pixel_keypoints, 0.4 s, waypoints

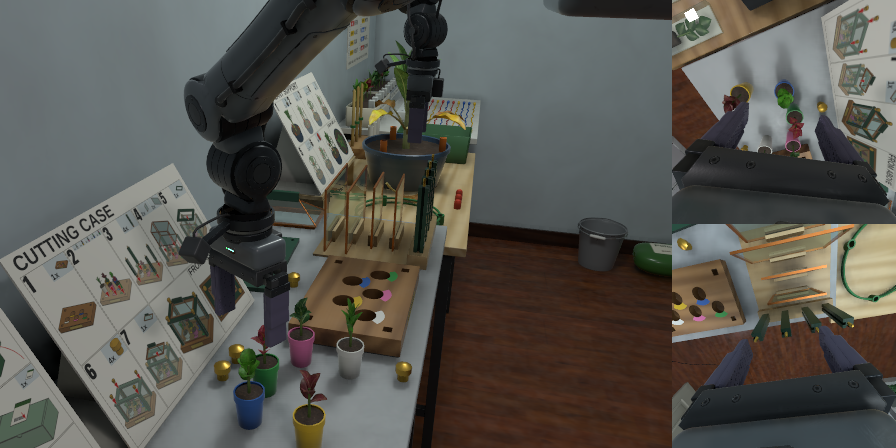R 175 -199 1276, -3 92 38, 23 -36 90, 94. L -113 124 774, -3 92 38, -72 -28 63, 94. Base. Camera 571, 3 -92 -38

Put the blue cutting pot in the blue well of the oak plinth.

R584277500577371500582353500 L408544508395645503429691513 B500500500
